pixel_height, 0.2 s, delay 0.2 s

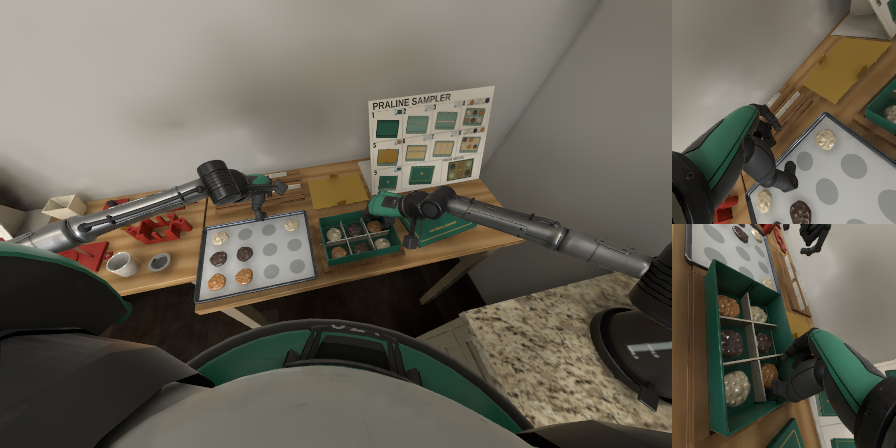R 118 553 383, 0 97 23, -89 -10 44, 18, tips 15 23 125, 15 70 125, 6 43 74, -10 40 66, -22 39 60. L -190 487 389, 0 100 -1, -5 -1 -100, 35, tips 15 -12 111, 15 -82 112, 6 -43 74, -10 -40 66, -21 -39 60. Base. Head 8 56. Camera 609, 0 83 56, 100 0 0

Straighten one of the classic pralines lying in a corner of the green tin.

R373224028500499500501t500499500i500500500m500500500r500500500l500500500 L267205121500500500499t500500500i500501500m500500500r500501500l500500500 B500500500
